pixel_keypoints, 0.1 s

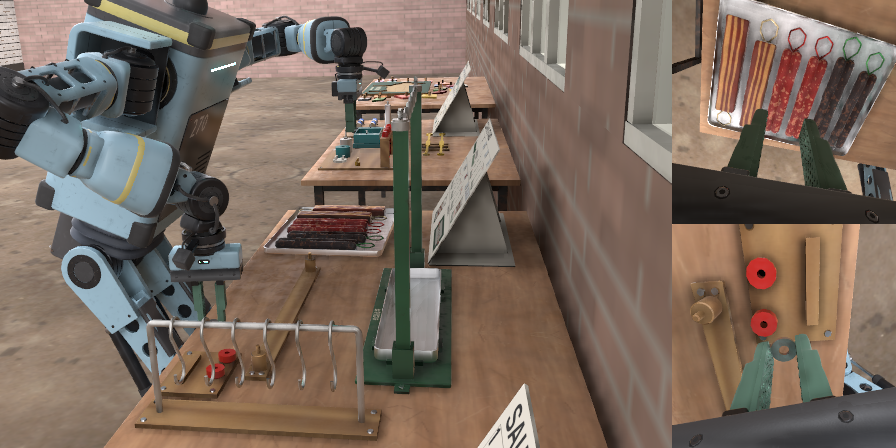R -205 155 1215, 4 96 29, -100 4 0, 21. L 39 -249 1869, 3 95 30, -15 30 -94, 30. Base. Camera 576, -4 -96 -29

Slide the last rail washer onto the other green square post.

R386515508398617508386618507 L513282500 B500500500
